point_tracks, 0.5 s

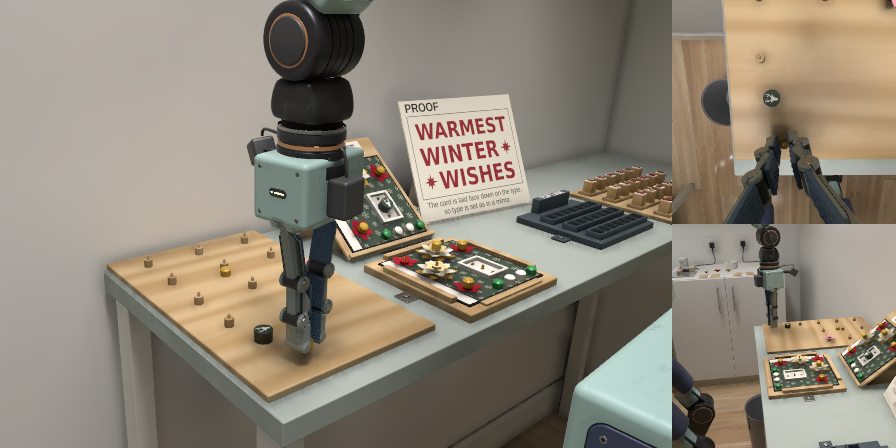R -30 104 654, -4 94 34, 57 -26 78, 13. Base. Camera 363, 4 -94 -34
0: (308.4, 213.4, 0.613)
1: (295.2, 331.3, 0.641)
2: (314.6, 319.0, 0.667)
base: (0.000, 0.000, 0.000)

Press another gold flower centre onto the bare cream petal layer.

0: (366.9, 150.0, 0.667)
1: (355.9, 259.9, 0.699)
2: (365.7, 254.5, 0.715)
